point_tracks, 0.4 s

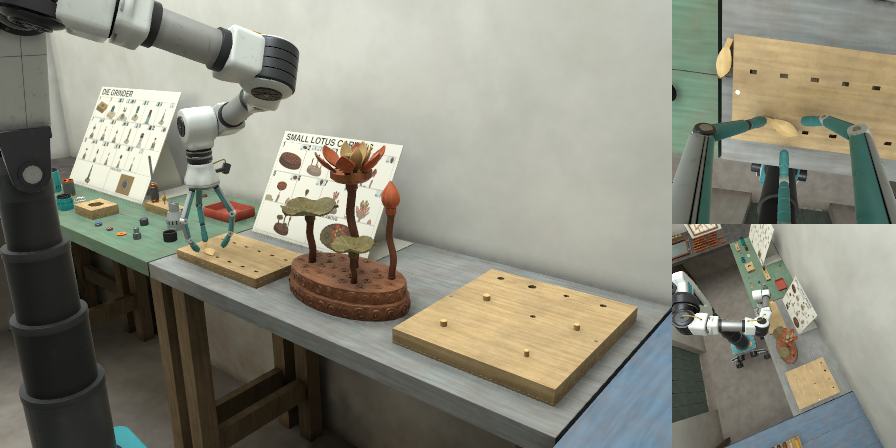R -313 46 1492, 3 94 34, 41 30 -86, 60, tips 0 -37 200, 31 18 200, -31 18 200. Base. Camera 543, -4 -95 -31
0: (202.5, 194.8, 1.452)
1: (203.8, 236.5, 1.527)
2: (211.3, 247.0, 1.458)
3: (0.000, -0.037, 0.200)
4: (0.031, 0.018, 0.200)
5: (-0.031, 0.018, 0.200)
base: (0.000, 0.000, 0.000)

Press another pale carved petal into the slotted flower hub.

0: (202.9, 200.0, 1.455)
1: (203.9, 241.4, 1.530)
2: (211.8, 252.1, 1.461)
5: (-0.031, 0.018, 0.199)
